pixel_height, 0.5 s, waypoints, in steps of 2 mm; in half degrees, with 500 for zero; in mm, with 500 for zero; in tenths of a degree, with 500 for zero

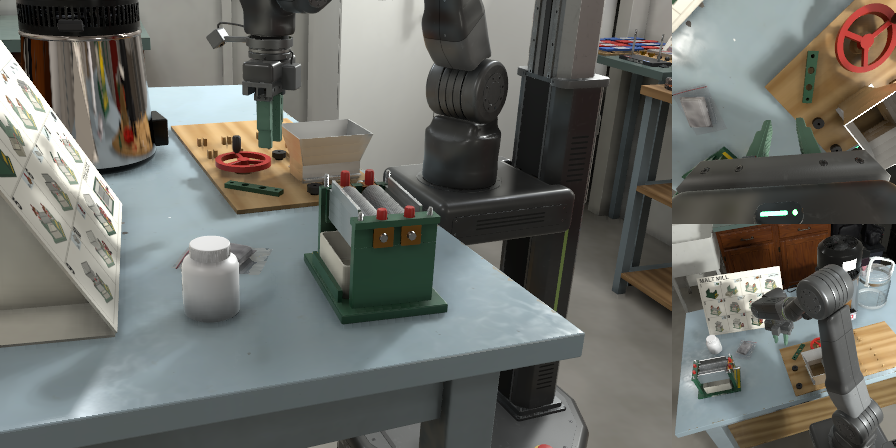R -93 305 1147, 0 100 -1, 26 1 97, 34. Base. Camera 1256, 1 36 93, 100 -3 0

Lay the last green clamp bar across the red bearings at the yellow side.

R252158447501514500500 B500500500
